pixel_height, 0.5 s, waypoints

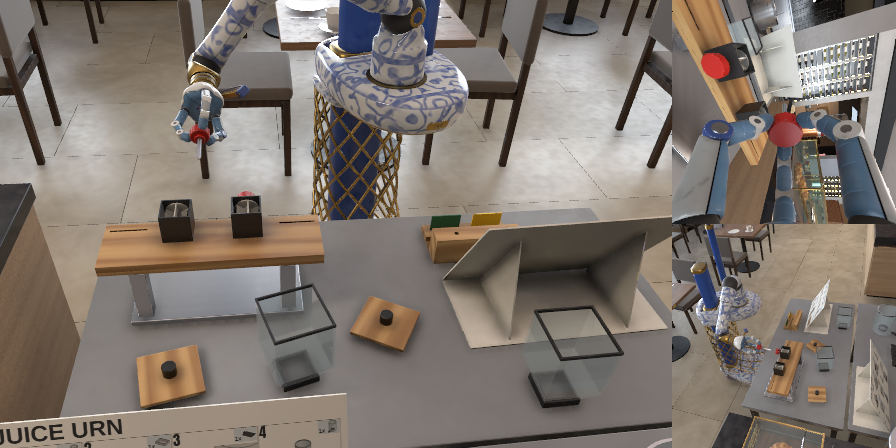R -252 600 1047, 12 14 -98, -66 -73 -19, 30, tips 0 -22 145, 21 12 146, -20 12 146. Base. Camera 891, 2 62 79, 100 -3 0

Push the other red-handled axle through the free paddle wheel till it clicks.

R182173185487503466486t500527484i464480473m535480473 B500500500
